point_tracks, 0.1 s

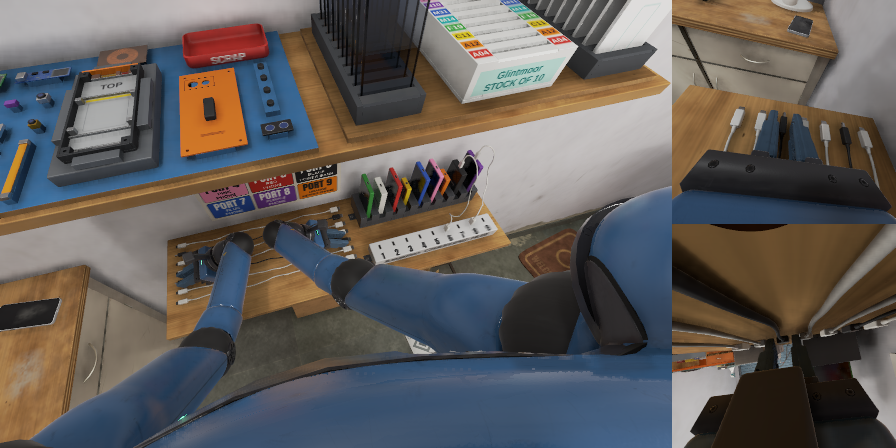R 18 48 930, 79 9 60, -28 -82 49, 23. L -446 162 862, -83 47 30, -28 -82 49, 19. Base. Camera 839, 0 -52 -86
0: (308.4, 235.8, 0.858)
1: (342.7, 244.0, 0.920)
2: (338.7, 232.5, 0.941)
10: (211.4, 260.9, 0.826)
11: (182.1, 272.5, 0.871)
12: (182.5, 284.7, 0.852)
base: (0.000, 0.000, 0.000)

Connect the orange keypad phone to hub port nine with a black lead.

0: (308.4, 235.7, 0.859)
1: (341.6, 241.0, 0.926)
2: (339.7, 235.7, 0.936)
10: (211.4, 261.1, 0.828)
11: (182.5, 275.6, 0.869)
12: (182.7, 281.9, 0.859)
